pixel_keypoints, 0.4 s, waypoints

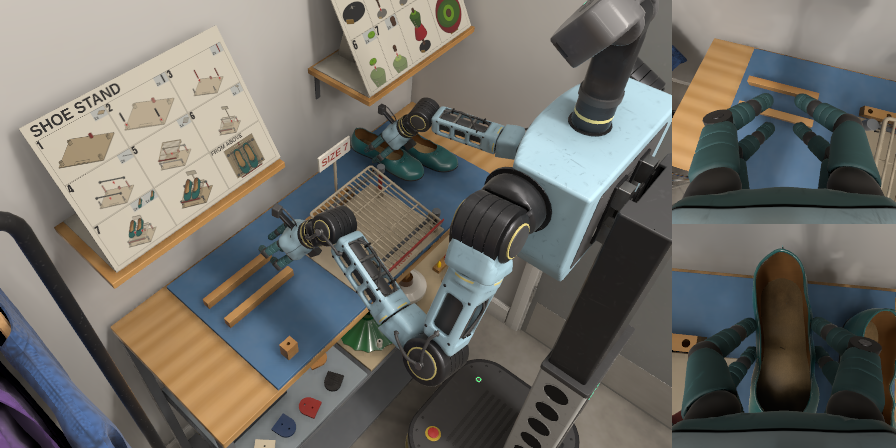R 124 -220 1738, -46 27 85, 60 -61 51, 54, tips 19 -35 131, 19 35 131, -19 40 131, -19 -38 131. L -137 53 1343, -61 22 76, 47 -67 57, 21, tips 19 18 130, 19 -19 131, -19 -18 131, -19 19 131. Base. Camera 1253, -2 -66 -75

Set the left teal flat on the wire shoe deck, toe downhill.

R593350403561384412572364408t500510499i500484497m500483498r500515498 L468517500443524501431546498m500500500r500500500 B500500500
